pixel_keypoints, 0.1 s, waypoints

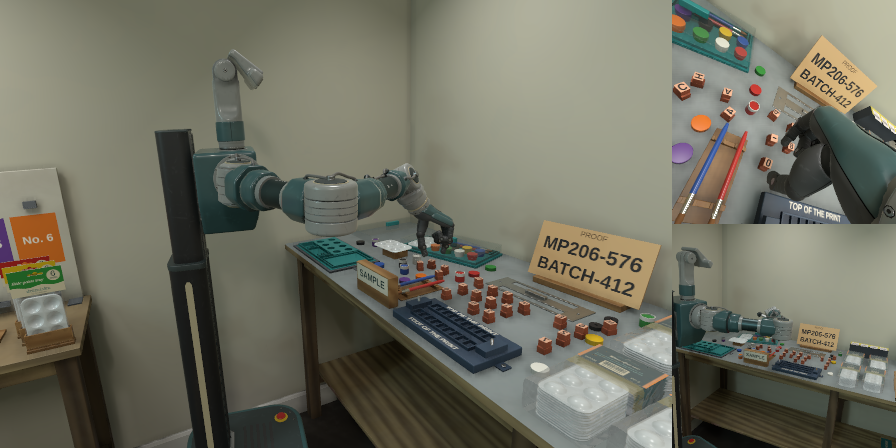R 261 71 1103, 4 97 25, 95 -11 28, 23, tips 15 20 124, 15 74 125, 6 43 74, -10 40 66, -21 39 59. Base. Camera 488, -4 -97 -25

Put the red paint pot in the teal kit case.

R597472500588539499605536501t500500500i500500500m500500499r500500500l500500500 B558455586
